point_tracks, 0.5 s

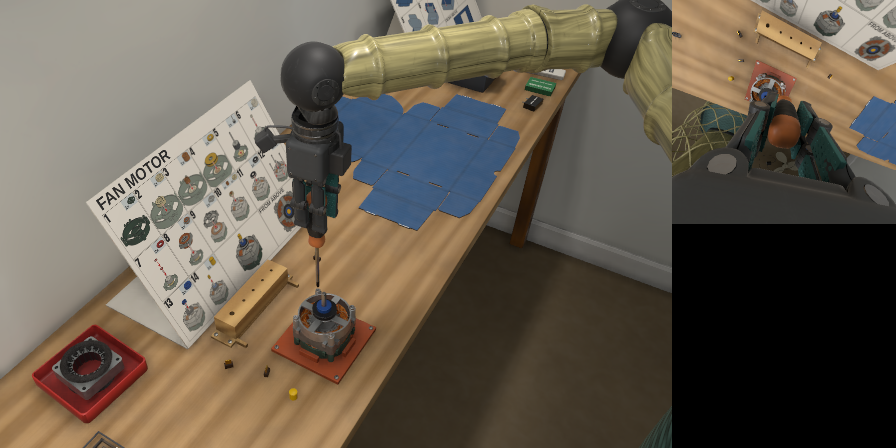R -30 -19 1004, -1 73 68, 40 -62 67, 27. Camera 921, 0 -74 -68
0: (314.4, 146.0, 0.922)
1: (308.7, 219.8, 0.988)
2: (321.8, 200.9, 1.020)

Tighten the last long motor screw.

0: (314.7, 149.5, 0.926)
1: (313.0, 217.4, 1.000)
2: (318.2, 209.1, 1.014)
